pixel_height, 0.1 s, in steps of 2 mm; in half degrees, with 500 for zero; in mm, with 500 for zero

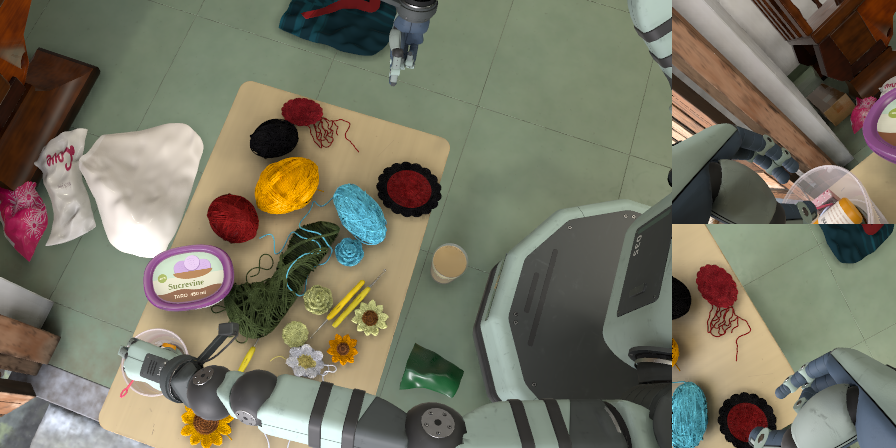R 97 942 569, -17 54 -82, 7 84 54, 20, tips 13 17 104, 13 62 105, 6 36 62, -8 34 55. L -287 1011 123, -22 95 20, 93 27 -24, 27, tips 12 -19 104, 19 -58 105, 5 -58 105, -8 -35 51. Camera 1424, 0 95 31, 100 0 0

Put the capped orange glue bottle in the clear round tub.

R392077241t500499500i500500500m500500500r500500500 L146339224501500504499t500500500i500500500r500501504
